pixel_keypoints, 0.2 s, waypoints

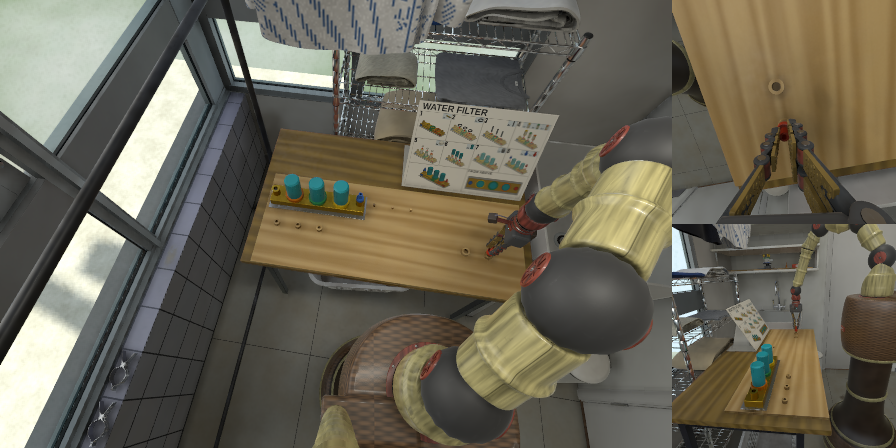R 527 82 1062, -1 44 90, 32 -85 42, 12. Base. Camera 1071, 0 -44 -90

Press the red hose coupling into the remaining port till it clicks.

R669502476650530481651522476 B501501500
